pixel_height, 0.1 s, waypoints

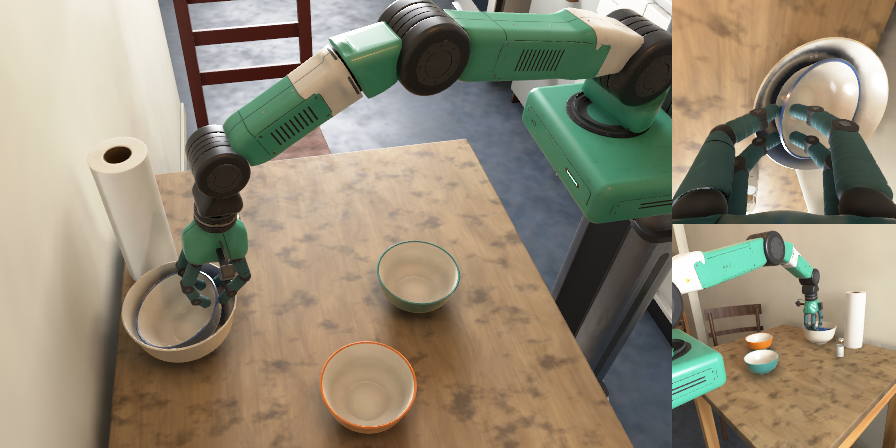R -194 750 588, -16 98 -7, -92 -17 -36, 10, tips 19 -12 145, 18 14 146, -18 14 146, -18 -11 146. Camera 841, 0 72 70, 100 0 0

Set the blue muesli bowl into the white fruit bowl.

R212286098500500502517t499491501i500507500m500507500r500483500
